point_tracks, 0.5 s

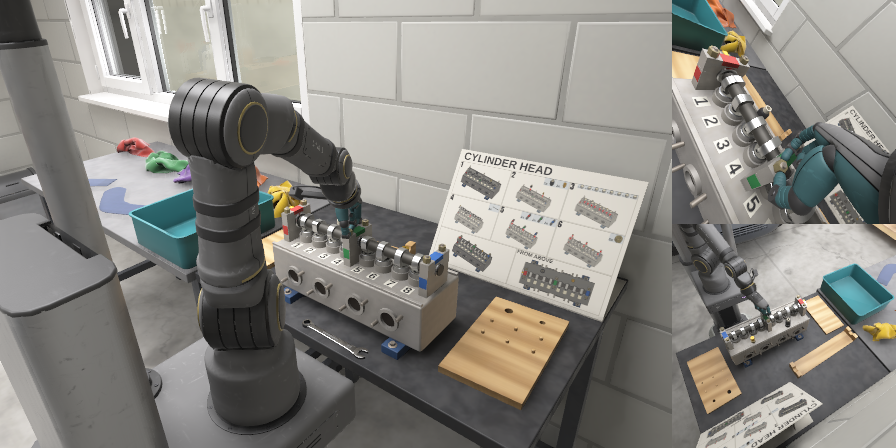R 30 22 990, 5 89 45, 40 -43 81, 8, tips 11 25 91, 16 53 93, 6 37 54. Base. Camera 1433, -5 -90 -44
0: (347.1, 179.3, 0.936)
1: (346.8, 236.4, 0.978)
2: (351.8, 230.5, 1.001)
3: (0.011, 0.025, 0.091)
4: (0.016, 0.053, 0.093)
5: (0.006, 0.037, 0.054)
base: (0.000, 0.000, 0.000)

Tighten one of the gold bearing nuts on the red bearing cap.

0: (331.2, 162.4, 0.949)
1: (332.3, 220.7, 0.986)
2: (336.2, 213.4, 1.017)
3: (0.014, 0.019, 0.091)
4: (0.014, 0.059, 0.091)
5: (0.006, 0.036, 0.062)
